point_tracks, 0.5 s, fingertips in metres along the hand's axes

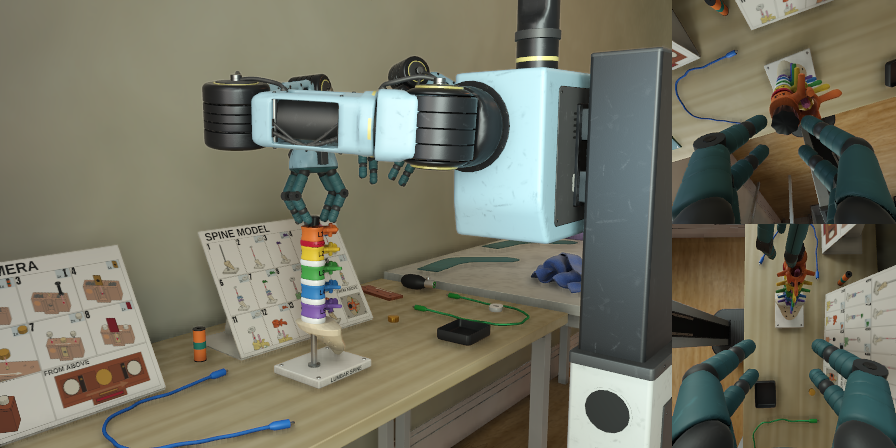R 96 -98 1314, -25 96 -15, -74 -9 66, 57, tips 19 -37 131, 19 37 131, -19 37 131, -19 -37 131. L -37 -15 1187, 5 100 7, 88 -7 46, 34, tips 18 25 131, 19 -25 131, -19 -25 131, -19 24 131. Base. Camera 466, -1 -99 -15
0: (396.3, 119.5, 1.332)
1: (397.6, 175.5, 1.288)
2: (367.4, 173.9, 1.340)
3 thumb: (0.019, -0.037, 0.131)
4 index: (0.019, 0.037, 0.131)
5 middle: (-0.019, 0.037, 0.131)
6 ring: (-0.019, -0.037, 0.131)
10: (311.4, 148.8, 1.179)
11: (327.9, 213.6, 1.200)
12: (301.2, 215.7, 1.175)
13 thumb: (0.018, 0.025, 0.131)
14 index: (0.019, -0.025, 0.131)
15 middle: (-0.019, -0.025, 0.131)
16 ring: (-0.019, 0.024, 0.131)
base: (0.000, 0.000, 0.000)

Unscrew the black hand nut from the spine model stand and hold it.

0: (396.3, 119.5, 1.332)
1: (397.7, 175.5, 1.288)
2: (367.3, 173.9, 1.340)
3 thumb: (0.019, -0.037, 0.130)
10: (306.4, 148.9, 1.181)
11: (312.8, 216.0, 1.171)
12: (293.9, 213.3, 1.211)
13 thumb: (0.018, 0.026, 0.131)
15 middle: (-0.019, -0.024, 0.131)
16 ring: (-0.019, 0.025, 0.131)
